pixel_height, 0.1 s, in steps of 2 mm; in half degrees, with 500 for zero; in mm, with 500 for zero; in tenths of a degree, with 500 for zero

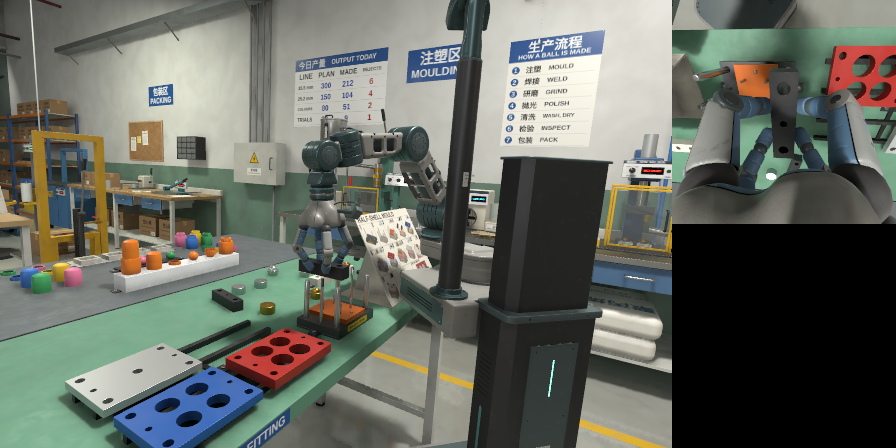R -21 230 889, 6 100 5, -98 7 -21, 44, tips 0 -32 156, 31 0 156, 0 31 157, -32 0 156. Base. Camera 1207, 1 15 99, 100 -5 0

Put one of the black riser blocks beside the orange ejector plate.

R322263487500500500485t500519492i472500486m500470485r529500486 B500500500
